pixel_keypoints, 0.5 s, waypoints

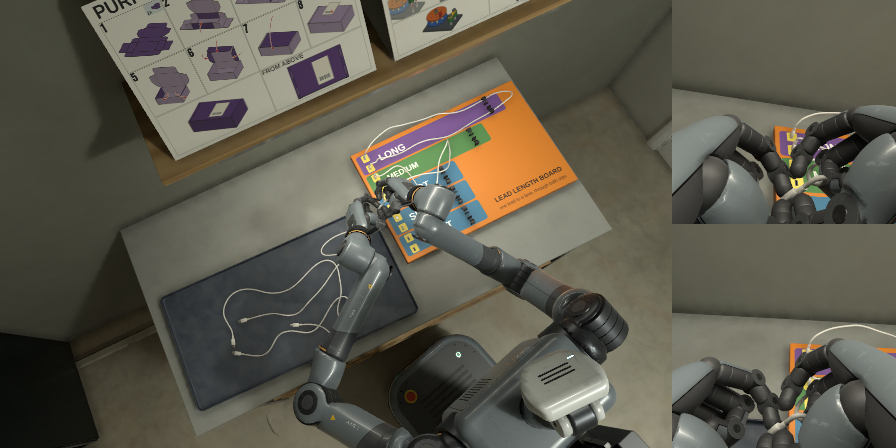R 122 -50 1427, -42 49 77, -16 -87 47, 7, tips 18 30 107, 25 63 109, 6 44 75, -13 40 67. L 117 -42 1436, 67 -16 72, 60 68 -41, 0, tips 17 -36 107, 24 -52 109, 6 -45 63, -14 -43 56. Base. Camera 1508, -5 -29 -96

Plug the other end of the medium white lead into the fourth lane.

R566435502544476503543466501t500500500i500494500m500501500r500500501 L513485500t503488494i499510493m500500500r500500500 B500500500
